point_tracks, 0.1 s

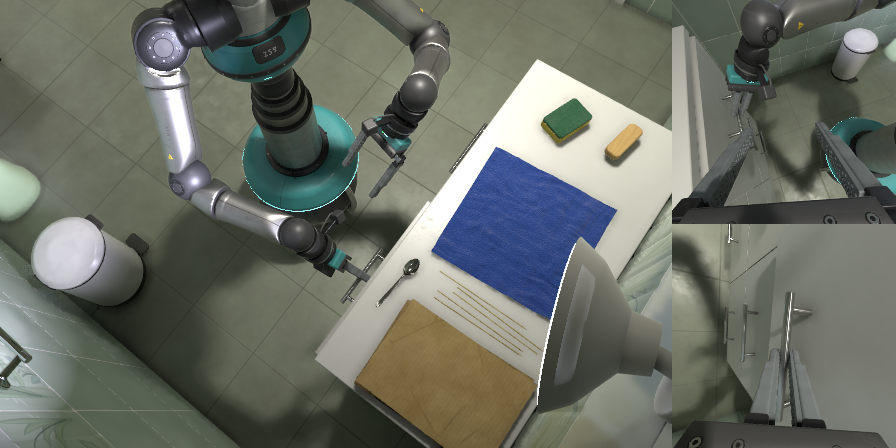R 61 119 1305, 61 42 67, 61 28 -74, 11. L 53 -100 1195, -44 62 65, -61 -74 30, 80. Camera 1349, -9 -31 -95
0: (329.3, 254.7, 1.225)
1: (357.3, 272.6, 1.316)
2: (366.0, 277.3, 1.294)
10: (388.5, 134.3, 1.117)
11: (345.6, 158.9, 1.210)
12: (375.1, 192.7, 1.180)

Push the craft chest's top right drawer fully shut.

0: (334.8, 259.2, 1.223)
1: (364.3, 278.1, 1.309)
2: (370.0, 281.2, 1.294)
10: (388.8, 134.7, 1.117)
11: (345.7, 159.1, 1.210)
12: (375.2, 193.0, 1.181)
